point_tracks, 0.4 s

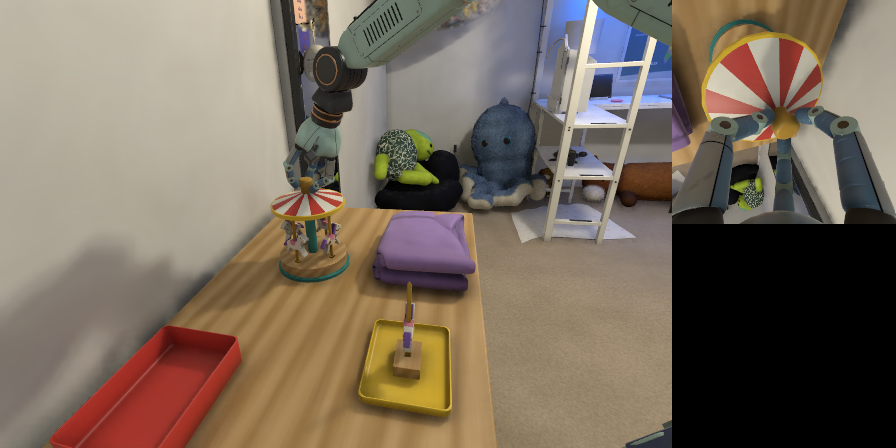R -64 -92 805, -29 72 63, -74 -59 33, 27, tips 0 -20 147, 20 11 147, -19 11 147. Base. Camera 464, -7 -90 -43
0: (319.9, 132.9, 0.729)
1: (313.4, 186.8, 0.797)
2: (298.1, 175.0, 0.813)
3: (0.000, -0.020, 0.147)
4: (0.020, 0.011, 0.147)
5: (-0.019, 0.011, 0.147)
base: (0.000, 0.000, 0.000)

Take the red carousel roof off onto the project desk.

0: (319.4, 129.6, 0.726)
1: (310.0, 181.7, 0.797)
2: (300.3, 174.2, 0.807)
3: (0.000, 0.000, 0.136)
4: (-0.008, -0.004, 0.130)
5: (0.006, -0.004, 0.131)
